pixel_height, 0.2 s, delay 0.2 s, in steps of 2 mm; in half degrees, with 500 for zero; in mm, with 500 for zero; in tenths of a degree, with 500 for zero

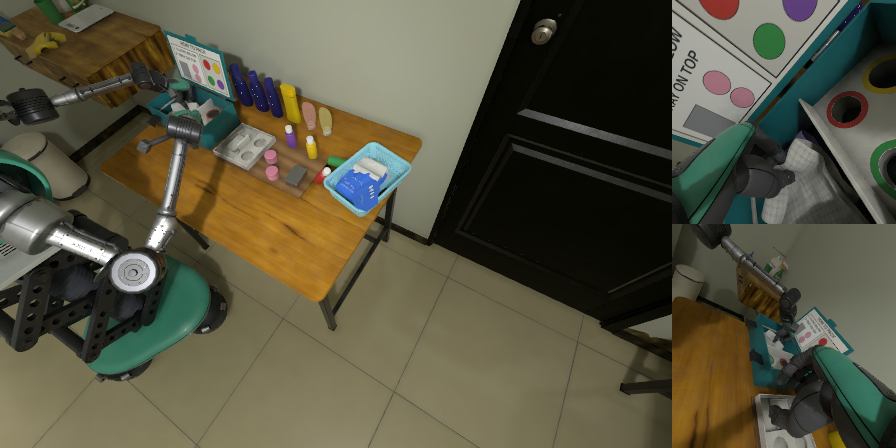R -471 625 684, -14 95 28, -46 -31 83, 28, tips 15 26 124, 21 68 125, 4 69 125, -12 69 122, -28 70 110. L -640 763 1029, -18 98 10, -53 -2 -85, 0, tips 15 -40 125, 23 -52 126, 2 -49 126, -13 -47 122, -27 -48 110. Base. Camera 1528, -6 86 51, 100 7 0

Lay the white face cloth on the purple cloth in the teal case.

R191139452500500500501t500500500i500500500m500500500r500500500l500500500 L188104382506501485500t505464481i496524489m504512493l500500500 B500500500
